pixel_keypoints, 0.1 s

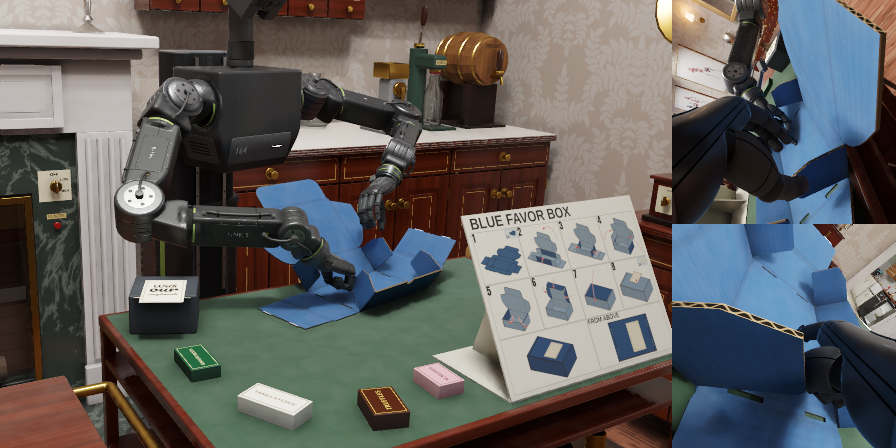R 4 155 1581, 6 95 31, 88 -19 44, 0, tips 28 65 79, 24 92 102, 5 34 53, -8 32 49, -19 32 46. L 89 3 1760, 7 99 -15, 70 6 71, 35, tips 13 -15 105, 17 -63 105, 4 -63 105, -10 -64 102, -23 -64 91. Base. Camera 556, 4 -97 -26

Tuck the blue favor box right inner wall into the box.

R499532502497614501505611501t500500500i500493502r500500500l500500500 L534437499544513497531512500t500496500i500505500m500505500r500505500l500506500 B500500500
